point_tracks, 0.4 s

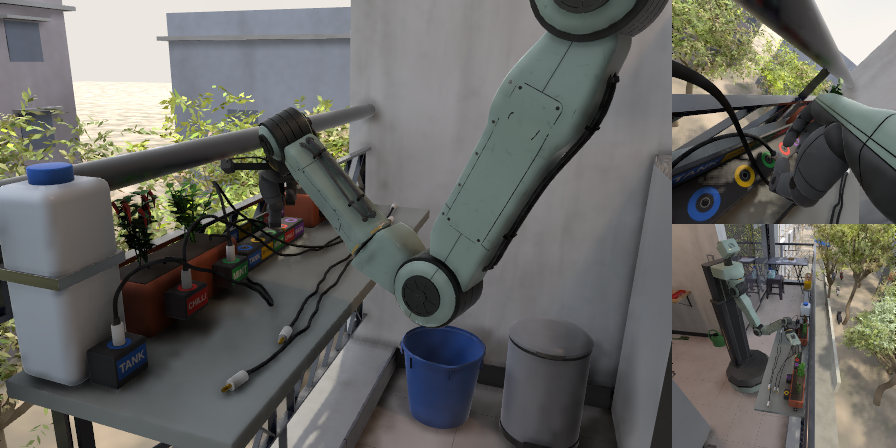R -125 -9 1090, -3 86 51, -15 -51 85, 9, tips 22 36 129, 24 76 130, 8 52 90, -14 48 80. Base. Camera 371, 0 -96 -28
0: (270.9, 164.2, 1.029)
1: (273.4, 222.2, 1.078)
2: (272.6, 215.0, 1.102)
3: (0.022, 0.036, 0.129)
4: (0.024, 0.076, 0.130)
5: (0.008, 0.052, 0.090)
6: (-0.014, 0.048, 0.080)
base: (0.000, 0.000, 0.000)

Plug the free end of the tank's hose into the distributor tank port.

0: (270.8, 175.8, 1.037)
1: (274.2, 231.5, 1.091)
2: (272.9, 223.7, 1.115)
3: (0.022, 0.037, 0.129)
4: (0.024, 0.076, 0.131)
